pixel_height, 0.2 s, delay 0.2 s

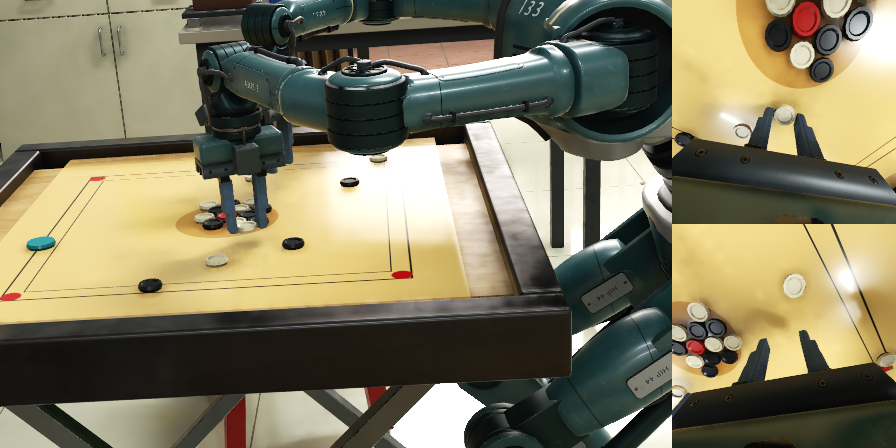R -123 482 1652, -1 100 0, 42 0 91, 42. L -155 494 1415, 0 100 0, 94 0 34, 30. Base. Camera 527, -2 34 94, 100 7 0

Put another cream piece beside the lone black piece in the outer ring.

R330146044500491499500 L244216032500522500499 B500500500
